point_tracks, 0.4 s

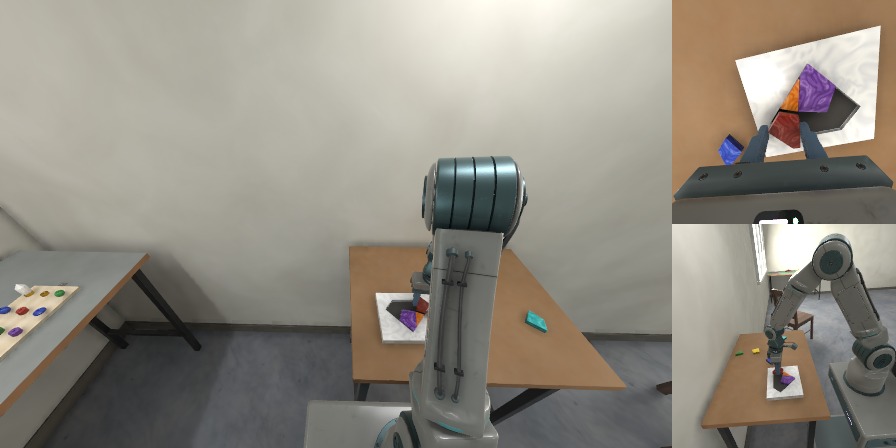R 285 254 726, 0 79 61, -99 -7 10, 44. Base. Camera 1519, 0 -79 -61
0: (432.6, 277.7, 0.653)
1: (433.1, 302.5, 0.723)
2: (412.8, 300.4, 0.729)
base: (0.000, 0.000, 0.000)

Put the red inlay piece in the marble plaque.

0: (431.7, 278.9, 0.657)
1: (431.4, 303.5, 0.727)
2: (412.8, 301.5, 0.733)
